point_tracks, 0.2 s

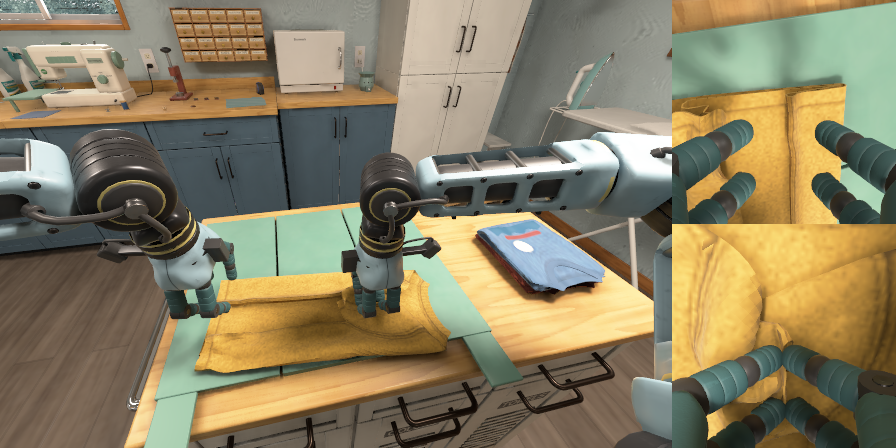R 60 131 449, -1 78 63, 19 62 -76, 0, tips 18 -8 129, 19 6 129, -19 8 129, -19 -6 130. L -183 99 404, 0 62 78, -4 -78 62, 35, tips 18 26 131, 19 -26 131, -19 -26 131, -19 26 131. Base. Camera 1253, 0 -80 -60
0: (378.2, 250.0, 0.374)
1: (368.9, 295.9, 0.457)
2: (372.3, 305.9, 0.441)
3: (0.018, -0.008, 0.129)
4: (0.019, 0.006, 0.129)
5: (-0.019, 0.008, 0.129)
6: (-0.019, -0.006, 0.130)
10: (177.9, 244.4, 0.310)
11: (218.4, 272.2, 0.421)
12: (209.5, 306.4, 0.386)
13: (0.018, 0.026, 0.131)
14: (0.019, -0.026, 0.131)
15: (-0.019, -0.026, 0.131)
16: (-0.019, 0.026, 0.131)
base: (0.000, 0.000, 0.000)

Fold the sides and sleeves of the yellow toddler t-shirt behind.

0: (379.3, 251.2, 0.369)
1: (370.1, 296.9, 0.453)
2: (372.9, 307.1, 0.437)
3: (0.018, 0.000, 0.126)
4: (0.019, -0.005, 0.123)
5: (-0.019, -0.005, 0.124)
6: (-0.019, 0.006, 0.123)
10: (177.9, 244.4, 0.309)
11: (218.4, 272.1, 0.421)
12: (209.5, 306.6, 0.386)
